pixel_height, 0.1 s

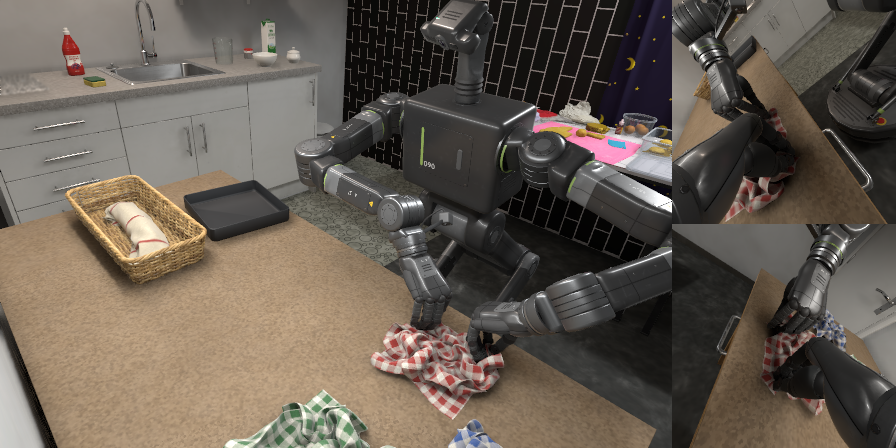R 207 584 646, 3 100 -7, 44 -7 -90, 0, tips 16 39 126, 24 51 126, 2 50 127, -13 47 122, -28 49 109. L 303 586 573, -1 100 2, 67 2 -74, 0, tips 16 -41 125, 23 -52 126, 3 -48 126, -13 -47 121, -28 -49 109. Base. Camera 603, 2 50 87, 100 -4 0

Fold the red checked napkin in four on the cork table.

R429318023t502531488i495486494m502491495r500501500l500500500 L489347022500500500501t501476490i497514494m501507496r500499500l500500500 B500500500
